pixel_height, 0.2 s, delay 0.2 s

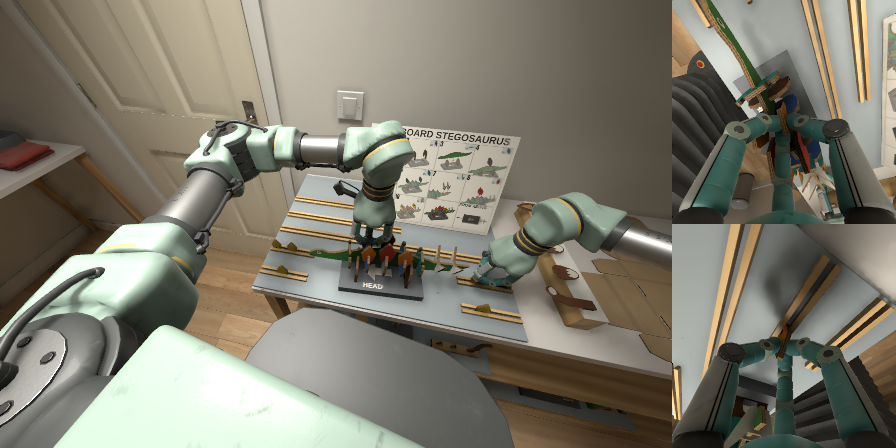R 380 532 285, -14 99 3, -21 0 -98, 1, tips 0 -11 145, 5 5 144, -5 5 144. L 80 432 336, 0 100 1, 9 -1 100, 1, tips 0 11 145, 5 -5 144, -5 -5 144. Base. Camera 585, 0 75 66, 100 0 0

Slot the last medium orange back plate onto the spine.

R489266102500500500522t500523485i474483476m525484477 L368238153500500500505t500503500i503498500m497498500 B500500500
